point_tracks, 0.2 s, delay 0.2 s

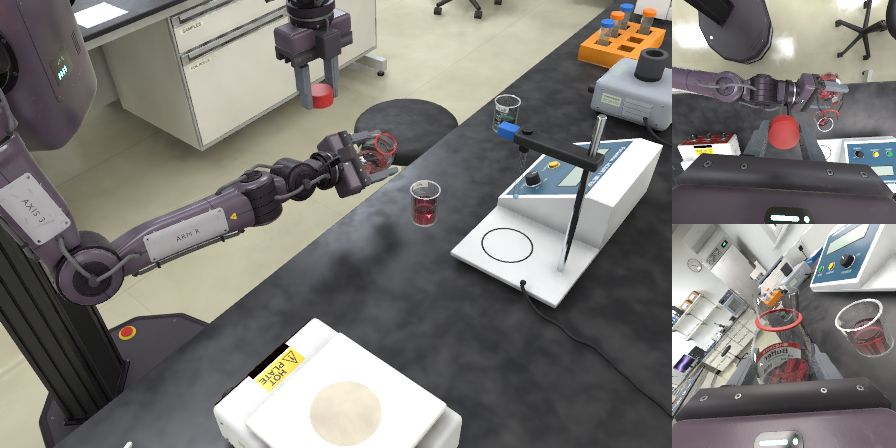R 89 -136 1139, 79 -28 55, 41 90 -13, 69. L -26 -204 933, 7 74 66, 76 -47 45, 40. Camera 766, -6 -74 -66
0: (332.1, 166.7, 1.073)
1: (371.7, 132.2, 1.144)
2: (391.0, 173.0, 1.133)
10: (311.2, 19.6, 0.854)
11: (332.9, 86.7, 0.947)
12: (303.2, 100.7, 0.920)

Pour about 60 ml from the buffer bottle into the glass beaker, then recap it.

0: (310.7, 175.1, 1.046)
1: (354.6, 148.5, 1.125)
2: (374.9, 180.0, 1.094)
10: (311.1, 19.6, 0.854)
11: (330.5, 87.6, 0.945)
12: (305.5, 99.5, 0.922)
